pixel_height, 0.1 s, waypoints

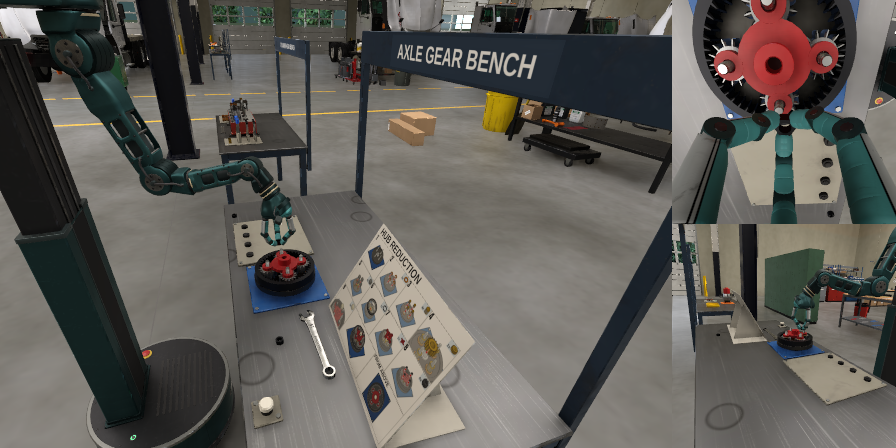R -171 584 940, 1 100 0, -96 1 28, 13, tips 0 -13 152, 13 8 152, -13 8 152. Base. Camera 708, 1 49 87, 100 -2 0

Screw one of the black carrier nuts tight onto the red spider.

R279240122500501501488t500519489i475486483m525486483 B501500500
